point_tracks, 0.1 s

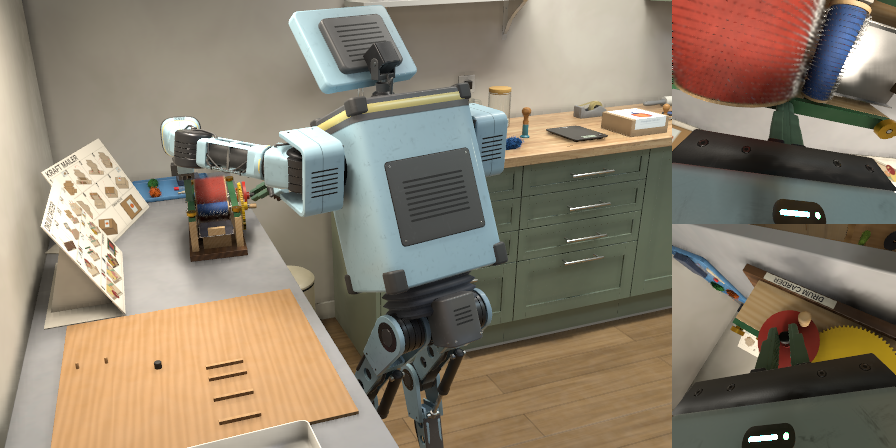R -268 -97 2203, -80 41 44, 19 86 -47, 15. L -462 -84 2095, 3 93 36, 21 35 -91, 0. Base. Camera 1620, -4 -93 -36
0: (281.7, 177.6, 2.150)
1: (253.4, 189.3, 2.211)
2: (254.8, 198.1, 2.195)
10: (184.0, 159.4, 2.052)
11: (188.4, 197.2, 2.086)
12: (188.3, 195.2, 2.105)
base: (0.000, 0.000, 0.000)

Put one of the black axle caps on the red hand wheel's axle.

0: (280.0, 177.8, 2.149)
1: (252.0, 191.3, 2.207)
2: (252.8, 196.5, 2.197)
10: (184.4, 162.7, 2.057)
11: (188.9, 200.4, 2.090)
12: (188.8, 198.5, 2.109)
